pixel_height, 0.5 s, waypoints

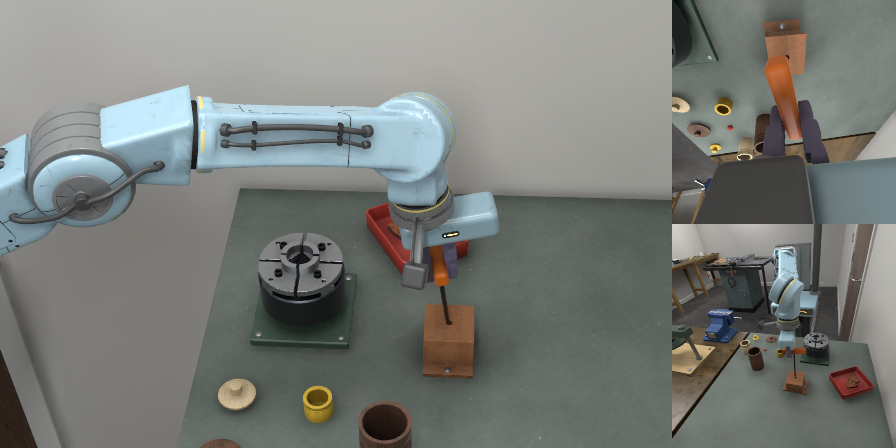R 66 897 896, 13 99 0, 99 -13 7, 15. Camera 1058, -3 68 74, 100 5 0

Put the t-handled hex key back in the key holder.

R434275151501500500485
